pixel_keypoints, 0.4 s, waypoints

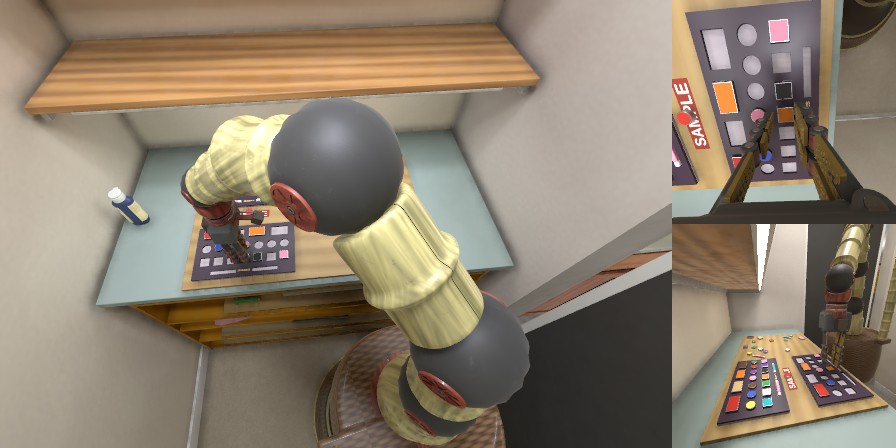R -257 76 806, -1 54 84, 7 84 -54, 29. Camera 776, 0 -55 -84

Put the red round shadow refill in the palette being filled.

R394473537412499533400523531
